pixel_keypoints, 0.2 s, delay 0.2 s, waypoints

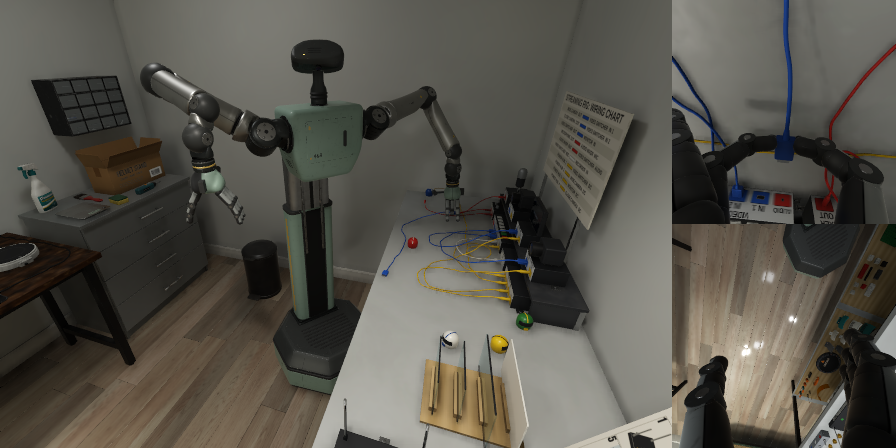R -358 -20 952, 2 88 47, 100 -5 6, 126, tips 0 -75 145, 23 74 147, 0 74 147, -23 74 147. L 582 -53 1613, 12 91 41, 27 -42 86, 15, tips 0 18 128, 23 -103 129, 0 -14 130, -23 -104 128. Base. Camera 764, -2 -89 -46

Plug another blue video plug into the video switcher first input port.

R370431501354490500404486500i500500500m500500500r500500500 L625435468624469465624471473t500479485i500500500m500533472r500500501 B500500500
